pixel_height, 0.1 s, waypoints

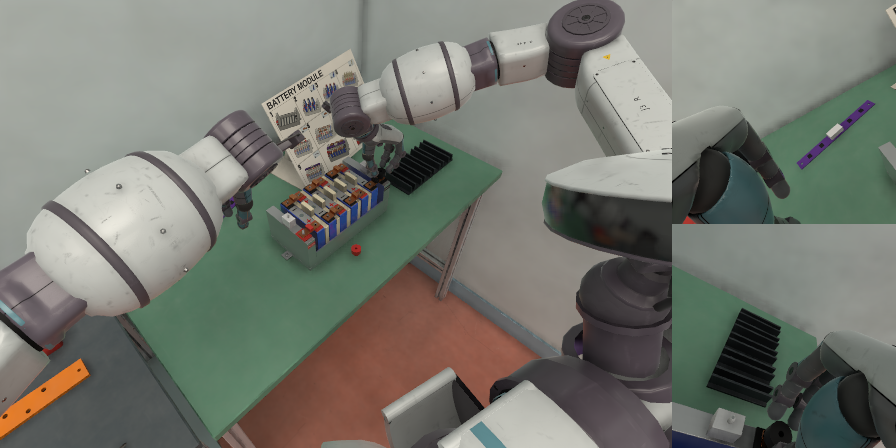R 109 690 815, 0 100 0, 85 0 53, 20, tips 17 36 153, 35 76 155, 9 78 155. L -206 541 504, 0 100 1, 77 0 -64, 11, tips 22 -36 153, 23 -81 155, 9 -54 93. Base. Camera 850, -1 75 66, 100 2 0

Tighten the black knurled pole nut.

R380165164500442501512t502495500i499508500m500506500 L233214308500500500501t500500500i500500500m500500500 B500501500
